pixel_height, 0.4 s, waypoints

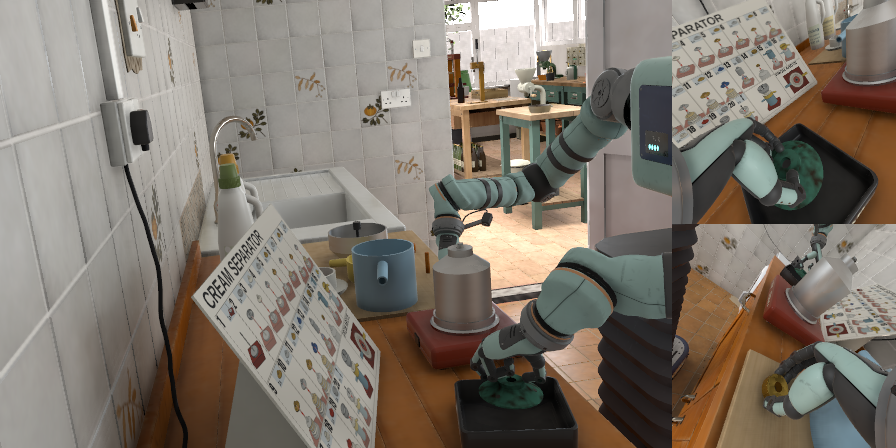R 192 480 1316, 0 100 0, -31 0 -95, 26, tips 13 19 104, 20 58 105, 5 58 105. L 189 438 831, 14 93 34, 95 -3 -31, 18, tips 14 -18 91, 14 -59 92, 5 -38 53. Base. Camera 502, -2 23 97, 100 10 0

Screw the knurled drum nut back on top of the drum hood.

R452286031499500500485t501512497i499495498m500495498 L509381065499501500485t501490496i502510496m500500500 B500500500
